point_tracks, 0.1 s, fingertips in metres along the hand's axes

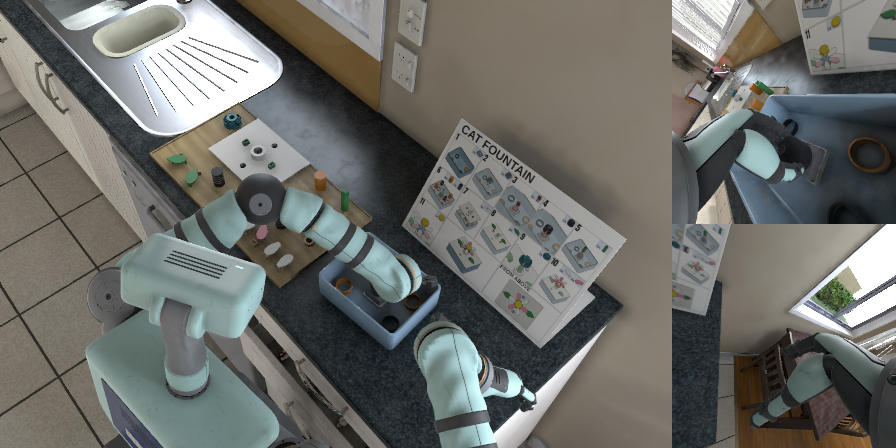R 243 273 1022, 0 59 81, 100 6 -4, 81, tips 13 -10 103, 18 89 104, 3 90 105. L 93 127 1405, 0 59 80, 32 76 -56, 33, tips 13 -16 104, 21 -63 105, 5 -62 105. Base. Camera 1269, 0 -59 -80
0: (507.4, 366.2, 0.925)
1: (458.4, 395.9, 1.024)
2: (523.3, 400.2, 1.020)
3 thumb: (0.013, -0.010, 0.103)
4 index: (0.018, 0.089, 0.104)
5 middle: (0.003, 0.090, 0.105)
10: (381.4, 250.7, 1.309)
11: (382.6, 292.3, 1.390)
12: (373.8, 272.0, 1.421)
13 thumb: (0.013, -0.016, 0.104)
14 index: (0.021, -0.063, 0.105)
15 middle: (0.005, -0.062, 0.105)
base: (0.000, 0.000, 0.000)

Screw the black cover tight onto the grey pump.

0: (507.3, 366.3, 0.926)
1: (458.4, 396.0, 1.024)
2: (523.3, 400.3, 1.020)
10: (381.4, 251.9, 1.311)
11: (380.8, 290.5, 1.397)
12: (375.4, 275.7, 1.419)
13 thumb: (0.014, -0.036, 0.099)
14 index: (0.019, -0.052, 0.103)
15 middle: (0.005, -0.051, 0.102)
